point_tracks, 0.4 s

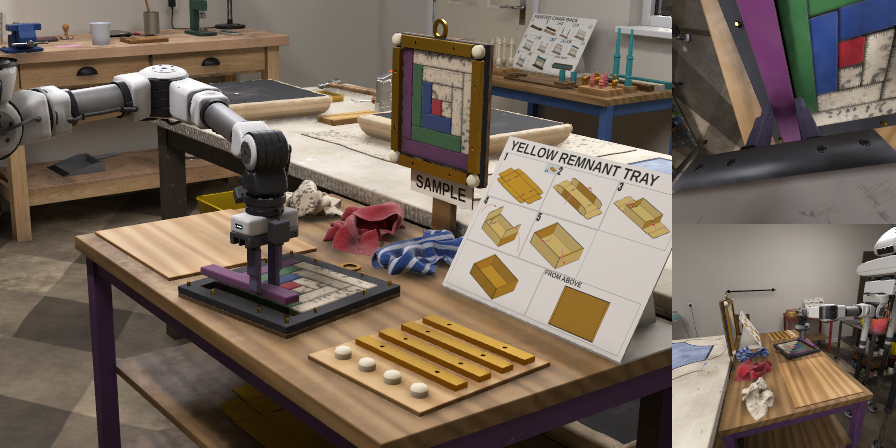R -120 97 1739, -2 96 26, 70 -17 69, 31. Base. Camera 642, 0 -96 -28
0: (263.8, 211.6, 1.707)
1: (252.2, 284.1, 1.721)
2: (274.8, 277.7, 1.756)
base: (0.000, 0.000, 0.000)

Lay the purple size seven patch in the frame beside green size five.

0: (268.9, 212.8, 1.716)
1: (259.3, 283.3, 1.735)
2: (268.1, 281.6, 1.750)
